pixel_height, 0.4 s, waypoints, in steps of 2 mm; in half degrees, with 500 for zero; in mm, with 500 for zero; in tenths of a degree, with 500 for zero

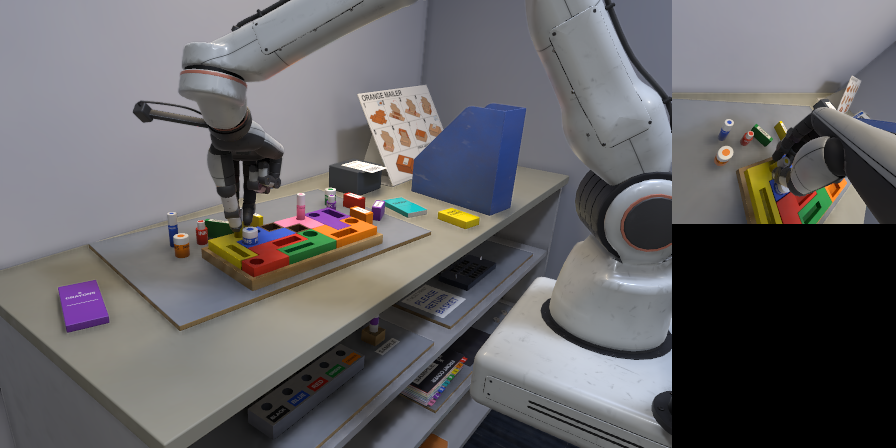R -164 323 850, 1 100 3, 10 -3 99, 8, tips 21 51 177, 34 80 179, 9 80 178, -15 61 79, -31 60 72. Base. Camera 1158, 1 36 93, 100 -3 0

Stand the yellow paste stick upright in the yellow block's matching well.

R237216417500500500513t500492500i500511500m500509500r500499502l500499502 B500500500
